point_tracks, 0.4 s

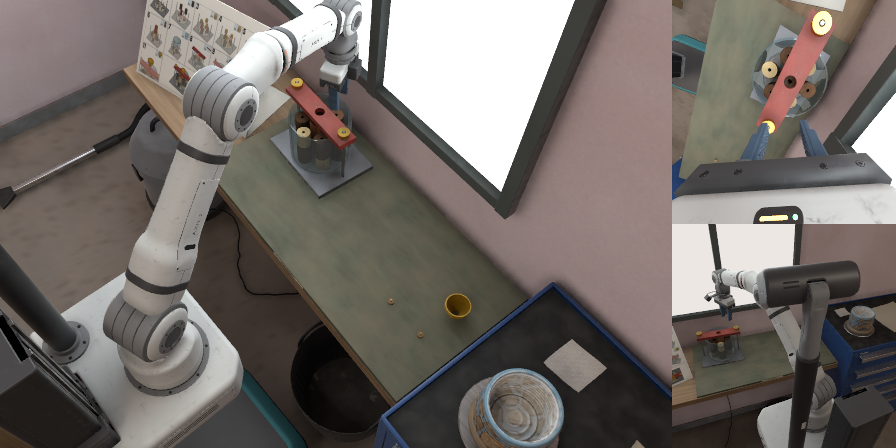R 7 -286 1405, -1 54 84, 38 -77 51, 44. Base. Camera 1285, 0 -55 -84
0: (338.7, 54.5, 1.304)
1: (332.6, 105.3, 1.389)
2: (343.3, 86.2, 1.421)
base: (0.000, 0.000, 0.000)

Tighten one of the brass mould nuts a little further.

0: (309.5, 22.3, 1.349)
1: (315.1, 73.8, 1.433)
2: (306.8, 55.6, 1.466)
